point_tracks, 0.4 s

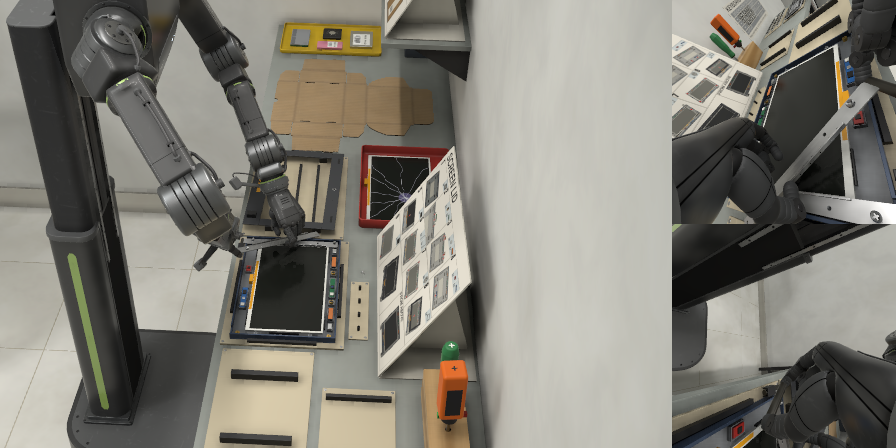R -223 51 1938, 39 48 79, -57 -55 62, 22, tips 12 15 104, 12 63 105, 5 38 53, -8 34 48, -18 34 43. L -117 37 1998, -2 77 64, -56 -54 63, 16, tips 14 -20 90, 14 -59 92, 5 -36 62, -8 -34 56, -18 -33 50. Base. Camera 1340, 2 -77 -64
0: (203.6, 219.6, 1.843)
1: (236.4, 252.1, 1.925)
2: (226.6, 241.0, 1.951)
3: (0.012, 0.015, 0.104)
4: (0.012, 0.063, 0.105)
5: (0.005, 0.038, 0.053)
6: (-0.008, 0.034, 0.048)
7: (-0.018, 0.034, 0.043)
10: (281.5, 197.4, 1.921)
11: (278.3, 235.3, 2.009)
12: (286.8, 244.2, 1.986)
13: (0.014, -0.020, 0.090)
14: (0.014, -0.059, 0.092)
15: (0.005, -0.036, 0.062)
16: (-0.008, -0.034, 0.056)
17: (-0.018, -0.033, 0.050)
base: (0.000, 0.000, 0.000)

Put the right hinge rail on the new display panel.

0: (203.5, 219.6, 1.843)
1: (234.7, 250.1, 1.929)
2: (228.3, 242.9, 1.946)
3: (0.014, 0.039, 0.098)
4: (0.015, 0.040, 0.099)
6: (-0.008, 0.034, 0.049)
7: (-0.017, 0.033, 0.044)
10: (281.4, 203.1, 1.930)
11: (278.3, 240.6, 2.019)
12: (286.8, 249.5, 1.996)
13: (0.014, -0.020, 0.091)
16: (-0.008, -0.034, 0.055)
17: (-0.018, -0.033, 0.051)
